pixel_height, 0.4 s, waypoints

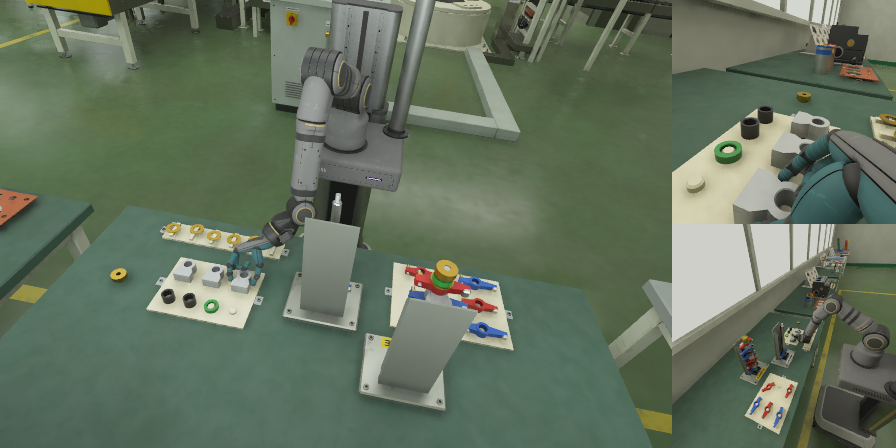R -155 696 561, -11 77 -63, -99 -1 16, 26, tips 13 12 104, 13 66 105, 6 36 62. Base. Camera 721, 7 66 75, 100 -10 0

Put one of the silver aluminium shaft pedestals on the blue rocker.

R241278024500500500493t500503500i500498500m500500499 B500500500
